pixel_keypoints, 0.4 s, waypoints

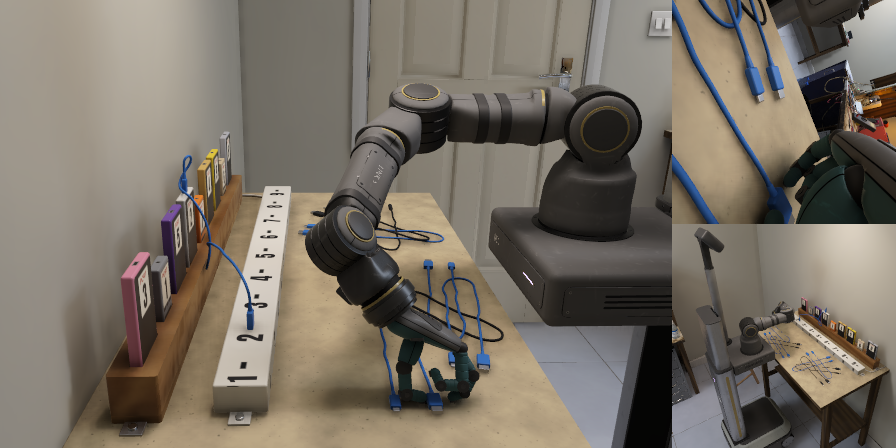R 115 205 709, 2 100 -4, 100 -2 3, 13, tips 13 21 90, 14 58 91, 5 36 63. Base. Camera 1243, 1 -95 -33

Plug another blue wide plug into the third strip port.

R597612502589771502612770502t501505501i500496501m500500499 B500500500
